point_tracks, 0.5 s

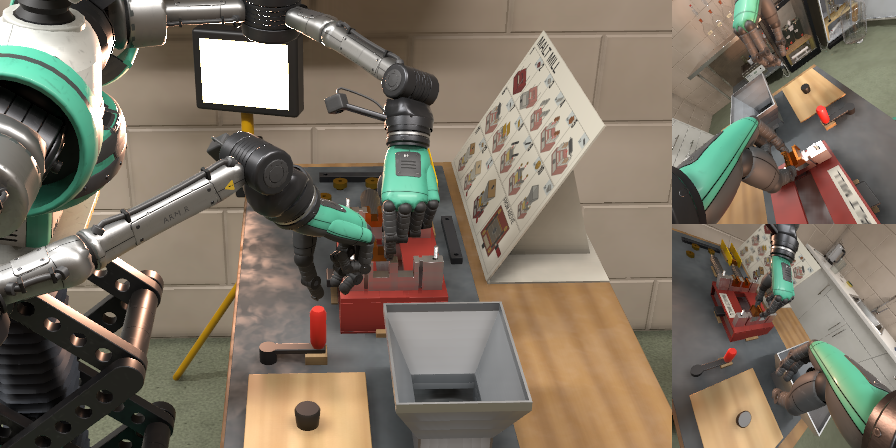R -8 71 1218, -1 87 49, 80 -29 52, 18, tips 15 31 124, 23 63 125, 6 64 125, -10 40 66, -21 39 60. L 73 30 1419, -9 87 49, -3 -49 87, 10, tips 15 -29 124, 15 -62 125, 7 -45 63, -10 -42 56, -22 -42 51. Base. Camera 858, 0 -87 -49
0: (328.2, 193.3, 1.160)
1: (315.0, 288.5, 1.208)
2: (340.8, 278.4, 1.228)
3: (0.015, 0.031, 0.124)
4: (0.023, 0.063, 0.125)
5: (0.006, 0.064, 0.125)
6: (-0.010, 0.040, 0.066)
7: (-0.021, 0.039, 0.060)
10: (398.5, 166.6, 1.361)
11: (387.2, 239.2, 1.432)
12: (388.7, 250.1, 1.407)
13: (0.015, -0.029, 0.124)
14: (0.015, -0.062, 0.125)
15: (0.007, -0.045, 0.063)
16: (-0.010, -0.042, 0.056)
17: (-0.022, -0.042, 0.051)
base: (0.000, 0.000, 0.000)

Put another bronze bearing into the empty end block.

0: (327.8, 192.8, 1.160)
1: (314.5, 288.0, 1.208)
2: (340.6, 277.8, 1.228)
7: (-0.022, 0.039, 0.060)
10: (397.8, 169.7, 1.364)
11: (387.1, 243.8, 1.431)
12: (388.2, 251.2, 1.414)
13: (0.017, -0.049, 0.118)
14: (0.018, -0.042, 0.118)
17: (-0.022, -0.042, 0.050)
